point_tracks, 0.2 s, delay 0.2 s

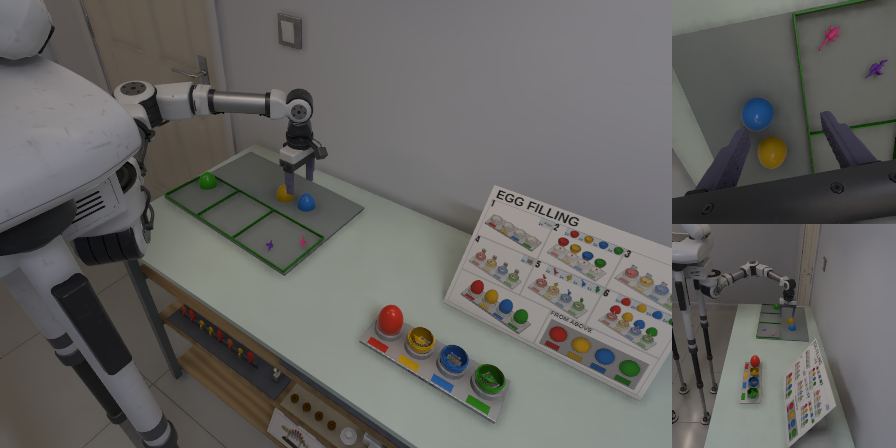R -99 -113 1099, -5 76 65, -56 51 -65, 75. Base. Camera 761, 5 -76 -65
0: (298.8, 143.3, 1.022)
1: (309.6, 174.6, 1.130)
2: (288.3, 190.0, 1.069)
base: (0.000, 0.000, 0.000)

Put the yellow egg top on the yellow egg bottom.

0: (283.9, 137.7, 1.101)
1: (295.3, 167.2, 1.209)
2: (274.7, 181.3, 1.148)
